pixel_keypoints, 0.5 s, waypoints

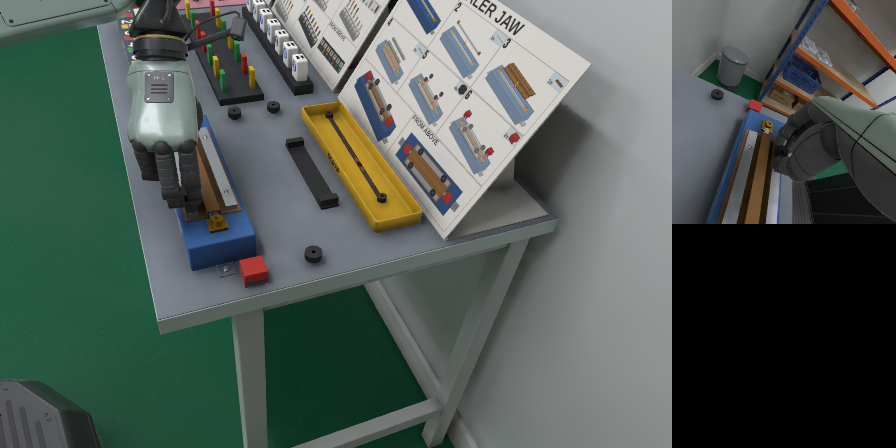R -202 -51 749, -6 73 68, 10 68 -73, 16, tips 18 39 148, 31 74 150, 8 74 149, -14 52 68. Base. Camera 1361, 7 -73 -68

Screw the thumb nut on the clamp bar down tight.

R340326499353427502349457496t501495500i500504500m500504500r500500500 B500500500
